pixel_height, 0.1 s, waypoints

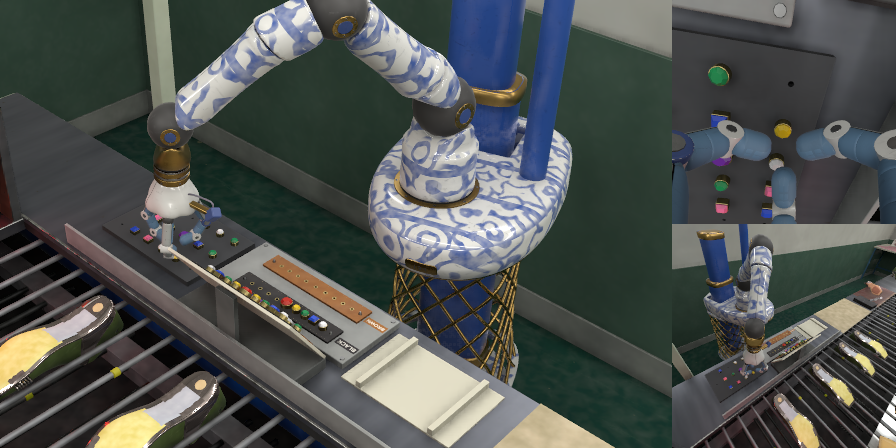R -266 1038 1405, -6 100 6, -90 -3 -44, 22, tips 0 -19 132, 16 9 132, -17 10 133. Base. Camera 1068, 1 57 82, 100 -2 0

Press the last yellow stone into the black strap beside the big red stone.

R175254010500500500499t500500500i500500500m500499500 B500500500
